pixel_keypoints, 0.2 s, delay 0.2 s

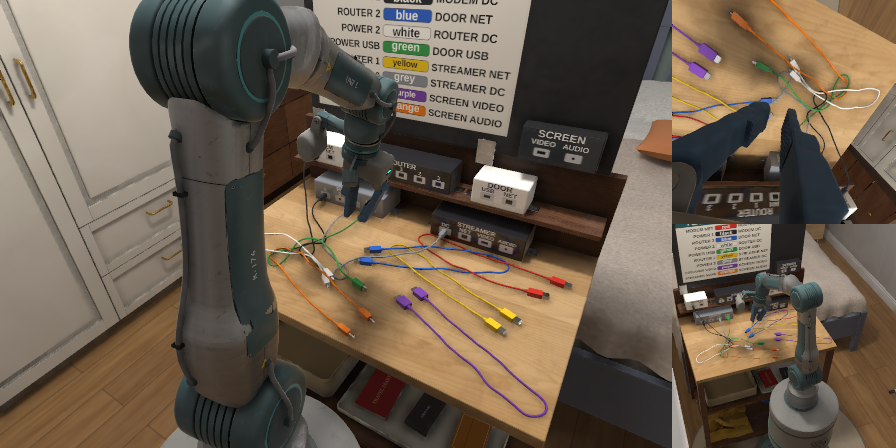R 33 -28 892, -8 72 69, -83 -43 36, 19. Base. Camera 645, -5 -83 -56

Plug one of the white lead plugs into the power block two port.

R512405522513482520498474514 B500500500
